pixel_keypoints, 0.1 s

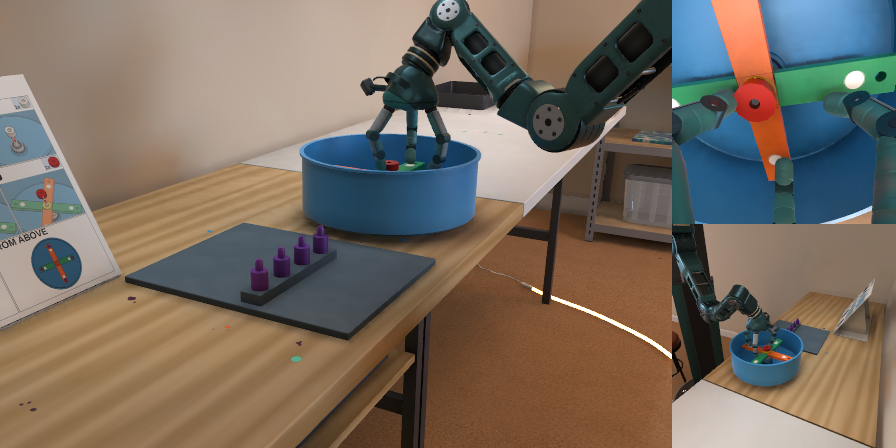R 125 -108 1204, 0 95 31, 94 -11 34, 79, tips 0 -51 152, 40 23 153, -40 23 152. Base. Camera 370, 1 -95 -31

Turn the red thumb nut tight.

R569297519542403520591398517t500505500i500501500m500500500 B500500500
